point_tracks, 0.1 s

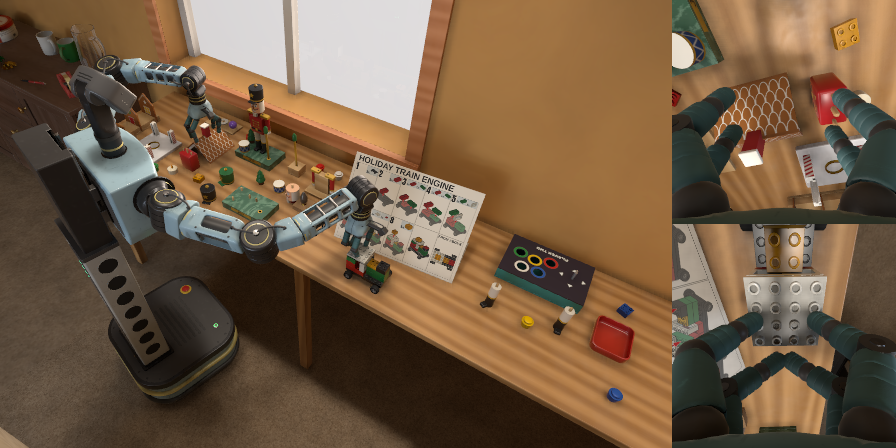R 63 65 1383, -4 69 72, -56 58 -59, 34, tips 19 -24 131, 19 26 131, -19 6 126, -19 -6 126. L -492 -344 1703, -3 68 73, -75 47 -47, 78, tips 18 47 131, 19 -47 131, -19 -47 131, -19 46 131. Base. Camera 1163, 3 -69 -73
0: (358.8, 216.6, 1.297)
1: (360.5, 238.9, 1.399)
2: (350.9, 249.8, 1.367)
3: (0.019, -0.024, 0.131)
4: (0.019, 0.026, 0.131)
5: (-0.019, 0.006, 0.126)
6: (-0.019, -0.006, 0.126)
10: (197.7, 103.4, 1.615)
11: (192.3, 136.3, 1.680)
12: (215.3, 126.5, 1.726)
13: (0.018, 0.047, 0.131)
14: (0.019, -0.047, 0.131)
15: (-0.019, -0.047, 0.131)
16: (-0.019, 0.046, 0.131)
base: (0.000, 0.000, 0.000)

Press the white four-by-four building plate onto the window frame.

0: (358.1, 219.2, 1.304)
1: (358.6, 242.7, 1.402)
2: (351.7, 250.5, 1.379)
3: (0.019, -0.006, 0.124)
4: (0.019, -0.003, 0.120)
5: (-0.019, 0.000, 0.122)
6: (-0.019, 0.000, 0.123)
10: (197.6, 103.3, 1.615)
11: (192.2, 136.3, 1.680)
12: (215.2, 126.4, 1.726)
